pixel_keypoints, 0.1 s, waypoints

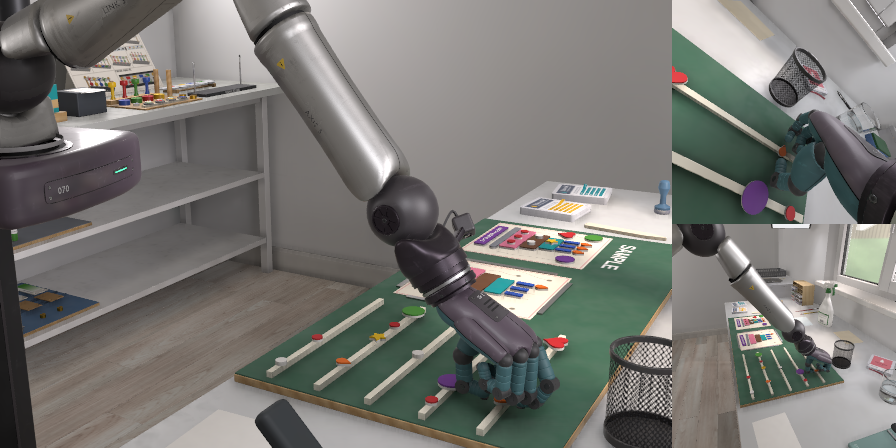R 178 197 933, 1 96 28, 85 13 -50, 16, tips 17 25 106, 17 69 108, 6 43 74, -10 40 66, -22 39 60. Camera 1216, -1 -96 -28

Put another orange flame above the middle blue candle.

R670615500652766499679776501t500505500i500495500m500501500r500500500l501500500
